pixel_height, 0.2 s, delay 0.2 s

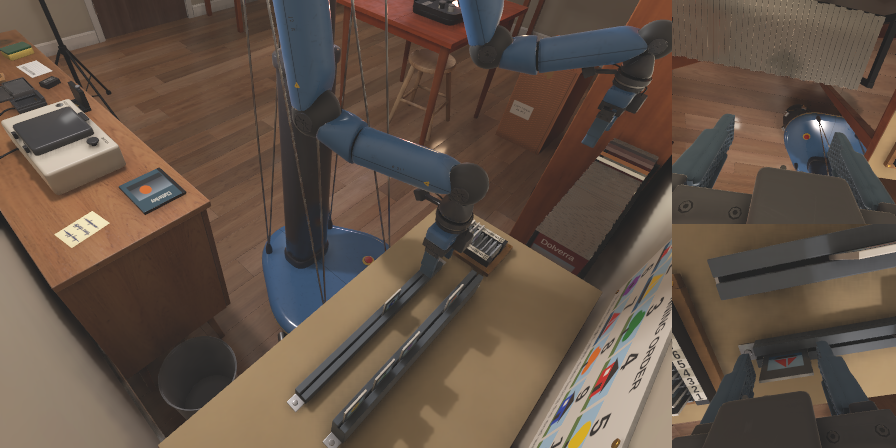R 257 684 537, 0 100 1, -69 1 -72, 62. L 671 534 834, 0 100 0, -70 0 -72, 94. Base. Camera 739, 4 73 68, 100 -5 0

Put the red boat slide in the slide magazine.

R436260056500500500483 L597131205 B500500500
